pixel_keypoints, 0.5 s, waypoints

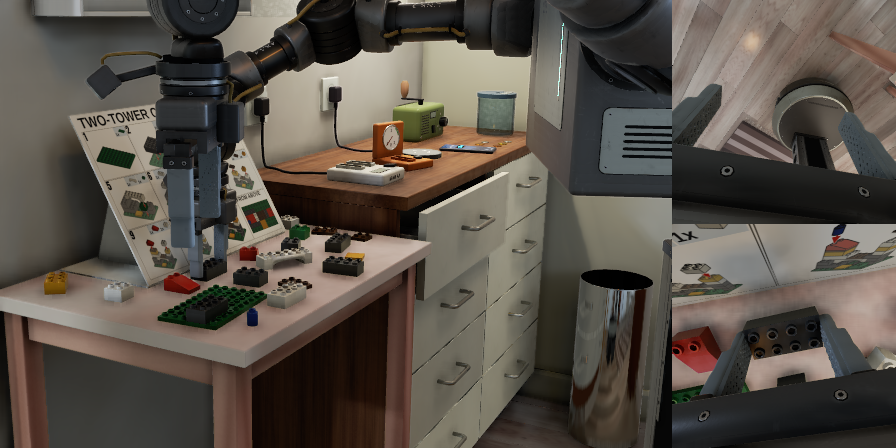R -212 67 1491, -2 97 24, 42 -21 88, 62. L -135 -5 869, -1 97 24, 7 -24 97, 110. Base. Camera 441, 1 -97 -24

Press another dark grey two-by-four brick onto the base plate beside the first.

R365430458354548460379532456 L358306500 B500500500
